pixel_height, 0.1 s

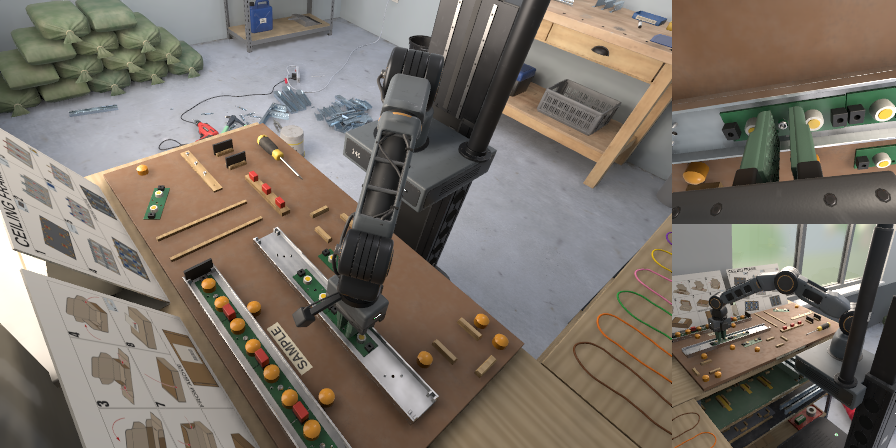R 83 627 373, 0 100 0, -65 0 76, 13. Base. Camera 680, 6 71 70, 100 -9 0

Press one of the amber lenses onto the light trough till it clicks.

R356304068500487500525 B500500500
